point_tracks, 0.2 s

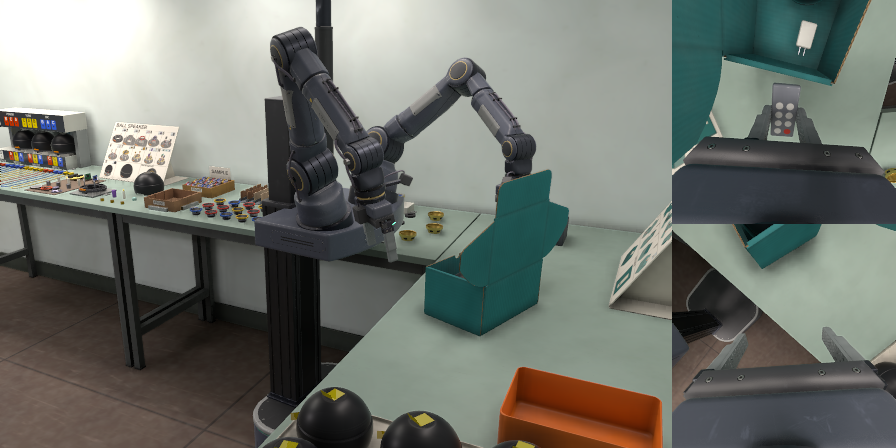R 105 55 1388, 20 91 36, 34 28 -90, 108. L 501 11 1658, 6 97 25, -77 -12 63, 35. Base. Camera 1475, -1 -95 -30
0: (371.0, 198.6, 1.344)
1: (369.4, 238.2, 1.445)
2: (392.3, 255.8, 1.330)
10: (517.0, 184.4, 1.629)
11: (506.7, 225.9, 1.676)
12: (525.9, 228.3, 1.641)
base: (0.000, 0.000, 0.000)

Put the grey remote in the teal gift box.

0: (371.0, 198.7, 1.344)
1: (369.5, 238.2, 1.445)
2: (392.4, 255.8, 1.330)
10: (508.8, 185.9, 1.588)
11: (500.0, 228.7, 1.633)
12: (518.2, 231.0, 1.598)
base: (0.000, 0.000, -0.001)
